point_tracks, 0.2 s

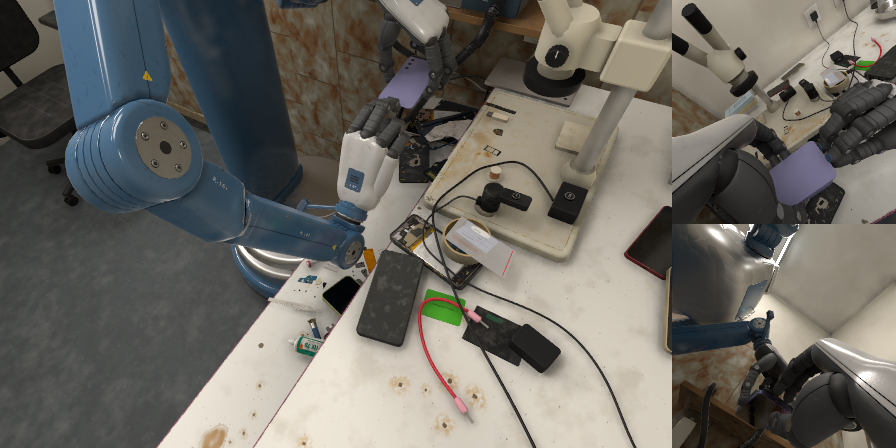R 105 -216 848, 53 -72 44, -9 -57 -82, 25, tips 21 43 176, 34 89 178, 9 89 178, -14 57 93, -30 55 84. L 155 -297 873, 9 59 81, -83 -40 38, 70, tips 21 -20 177, 33 -111 178, 9 -111 178, -14 -61 79, -31 -60 72. Camera 797, -9 -59 -80
0: (356.8, 154.8, 0.794)
1: (386.7, 124.4, 0.866)
2: (387.0, 107.3, 0.829)
3: (0.021, 0.043, 0.176)
4: (0.034, 0.089, 0.178)
5: (0.009, 0.089, 0.178)
6: (-0.014, 0.057, 0.093)
7: (-0.030, 0.055, 0.084)
10: (413.3, 24.3, 0.777)
11: (390.5, 74.4, 0.891)
12: (429.5, 86.1, 0.856)
13: (0.021, -0.020, 0.177)
14: (0.033, -0.111, 0.178)
15: (0.009, -0.111, 0.178)
16: (-0.014, -0.061, 0.079)
17: (-0.031, -0.060, 0.072)

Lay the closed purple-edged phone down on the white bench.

0: (358.2, 152.9, 0.797)
1: (387.9, 122.8, 0.869)
2: (388.2, 105.6, 0.832)
3: (0.021, 0.044, 0.176)
6: (-0.014, 0.058, 0.093)
10: (413.3, 24.0, 0.777)
11: (393.8, 75.1, 0.887)
12: (426.3, 84.8, 0.859)
13: (0.023, -0.052, 0.172)
14: (0.032, -0.095, 0.176)
15: (0.008, -0.094, 0.174)
17: (-0.030, -0.059, 0.072)
